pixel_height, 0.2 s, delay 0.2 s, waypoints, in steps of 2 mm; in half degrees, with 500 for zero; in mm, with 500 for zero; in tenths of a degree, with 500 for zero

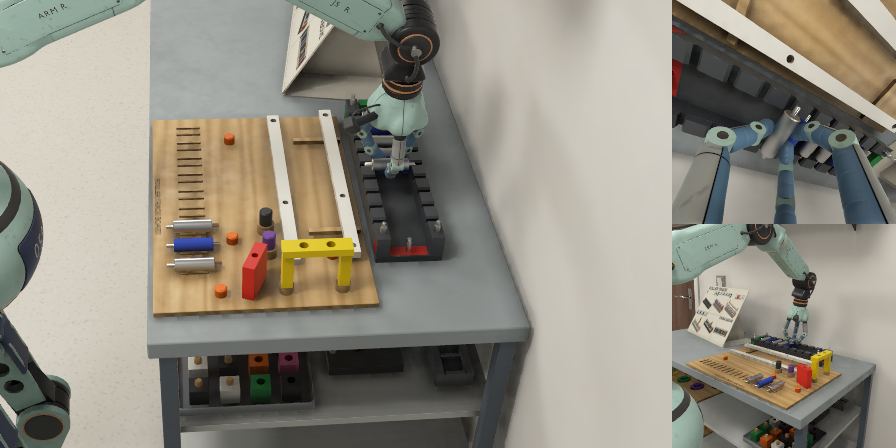R 145 1015 1417, -3 99 14, -12 -14 98, 19, tips 0 -21 147, 12 10 144, -12 10 144. Base. Camera 1951, 4 63 78, 100 -6 0

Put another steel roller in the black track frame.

R394163463501500499485t500509495i497495498m503495498 B500500500
